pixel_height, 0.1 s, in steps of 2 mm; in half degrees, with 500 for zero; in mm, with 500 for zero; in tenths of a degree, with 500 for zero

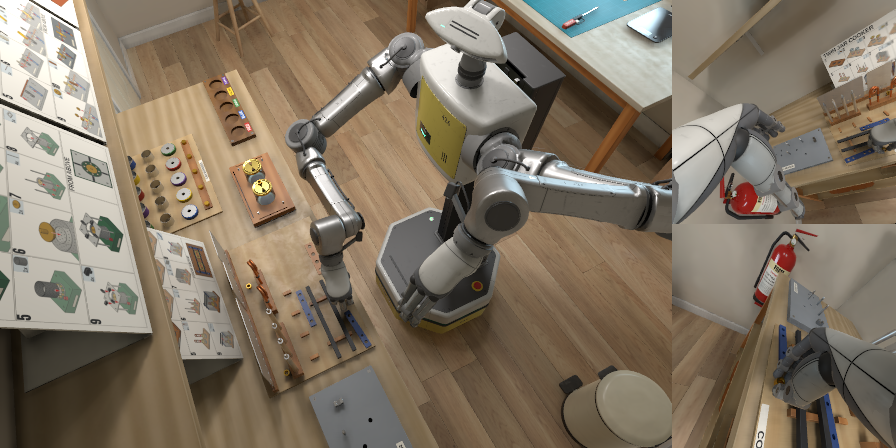R -73 1178 461, 0 100 0, 16 0 -99, 7, tips 16 38 134, 26 61 136, 6 61 135, -11 44 63. L 110 776 312, 0 100 1, 78 0 63, 104, tips 9 10 133, 25 -112 135, 6 -113 136, -11 -113 131. Base. Camera 2061, -7 85 52, 100 8 0

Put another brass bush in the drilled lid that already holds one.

R343292454500501500493t500508498i499494498m500497499r500500499 L427290643500500500499t500499501i500500500m501501499r500500500 B500500500
